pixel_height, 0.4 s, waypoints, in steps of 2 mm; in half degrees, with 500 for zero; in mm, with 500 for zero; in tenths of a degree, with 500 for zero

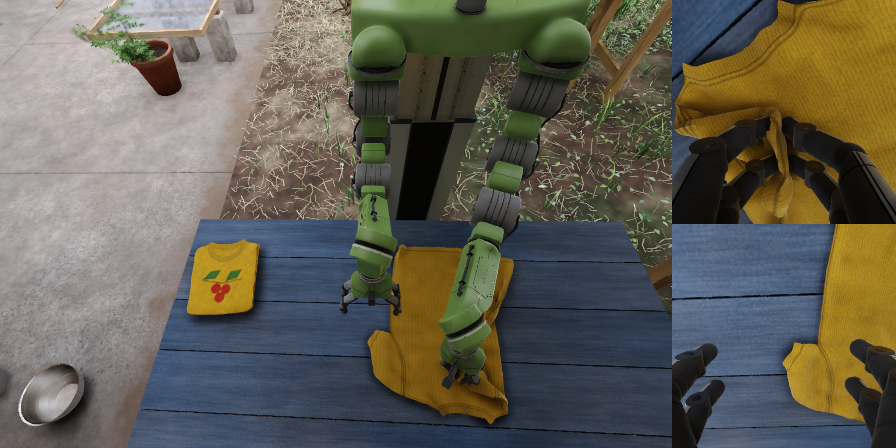R 38 821 297, -1 100 -9, 100 0 -6, 112, tips 18 -64 147, 18 64 147, -18 64 147, -18 -63 147. L 258 913 158, 19 97 -14, -79 24 57, 0, tips 19 3 147, 18 -13 147, -18 -7 147, -18 9 147. Base. Camera 1750, -5 83 55, 100 6 0

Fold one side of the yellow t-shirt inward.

R369303464500500500501t500500500i500500500m500501500r500500500 L460368417500501500500t500473482i500540474m500539472r500462473
